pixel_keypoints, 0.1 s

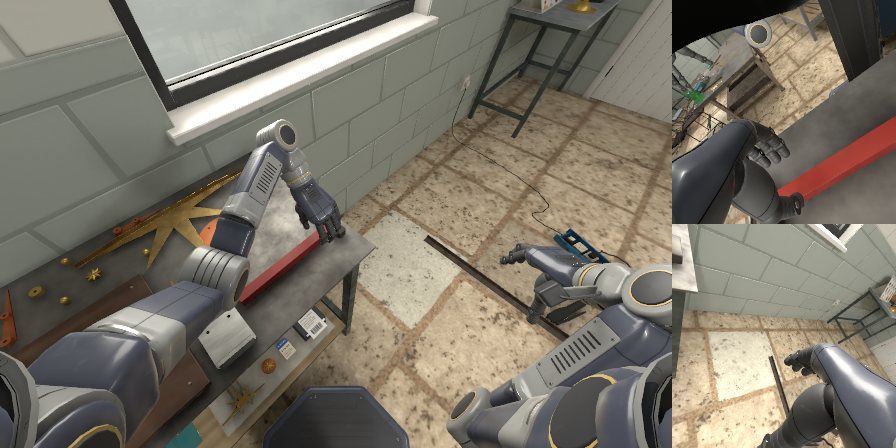R 348 119 523, 0 61 80, 0 -80 61, 96, tips 15 -12 123, 21 106 124, 4 106 125, -13 107 122, -28 104 102. L -53 21 688, 0 61 79, -71 -56 43, 46, tips 15 -16 124, 21 -77 125, 4 -78 126, -12 -78 122, -27 -80 109. Base. Head 0 53. Camera 622, 0 -60 -80

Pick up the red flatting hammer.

R721542502694636502669551501 L475464507468499508488524504t500500500i500500500m500500500r500500500l500499500 B500500500
